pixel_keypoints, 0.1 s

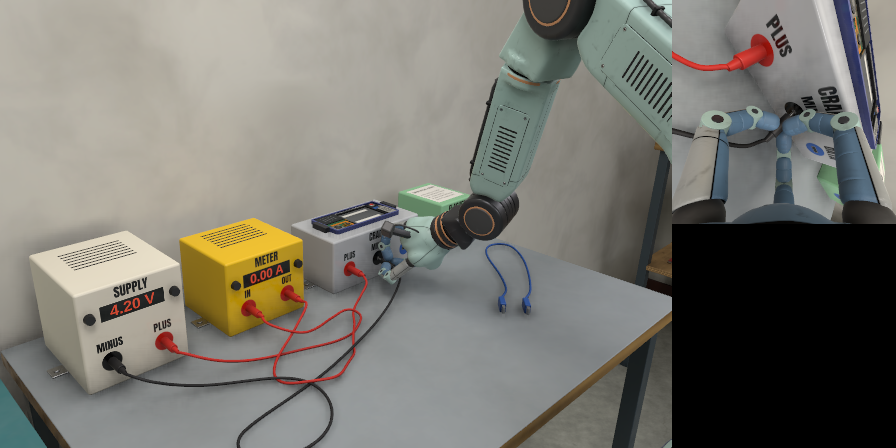R 92 70 1149, -57 36 74, 39 -67 63, 7, tips 0 -14 132, 6 4 128, -11 6 132. Base. Camera 514, 0 -93 -36

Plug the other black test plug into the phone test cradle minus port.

R594527501546560503550549499t500510494i499499501m514489487 B500500500
